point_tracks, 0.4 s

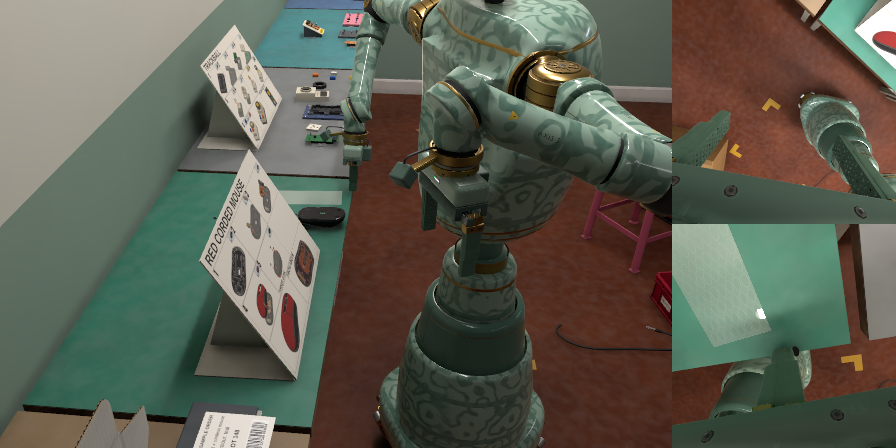R 47 -104 1829, -3 93 37, 15 -36 92, 0. L 156 27 940, 0 84 54, -31 -51 80, 110. Base. Camera 903, -1 -85 -53
0: (353.9, 142.3, 1.785)
1: (351.6, 186.2, 1.820)
2: (352.6, 183.9, 1.838)
10: (453.4, 166.5, 0.876)
11: (426.4, 219.2, 0.992)
12: (467.4, 268.4, 0.888)
base: (0.000, 0.000, 0.000)

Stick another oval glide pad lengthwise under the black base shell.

0: (357.2, 142.7, 1.772)
1: (355.9, 185.8, 1.819)
2: (357.0, 179.7, 1.850)
10: (453.3, 166.0, 0.876)
11: (426.3, 218.8, 0.993)
12: (467.3, 267.9, 0.888)
